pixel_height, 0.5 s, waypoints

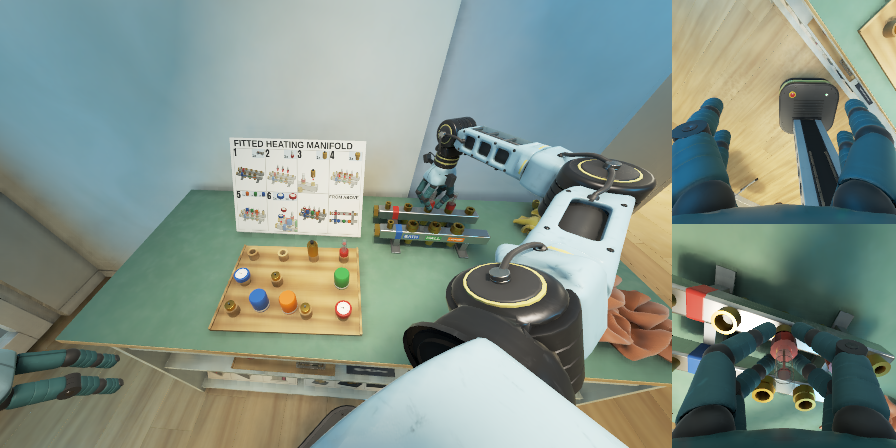R 300 442 561, 0 100 0, 97 0 25, 14, tips 19 -15 131, 19 15 131, -19 15 131, -19 -15 131. L -347 343 33, 0 100 0, 75 0 66, 112, tips 19 66 131, 19 -66 131, -19 -66 131, -19 66 131. Base. Head -41 44. Camera 551, 0 69 72, 100 0 0

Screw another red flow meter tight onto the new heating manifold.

R430201108499360500491t500505500i500495500m500496500r500504500 L037415208500500500500 B500500500
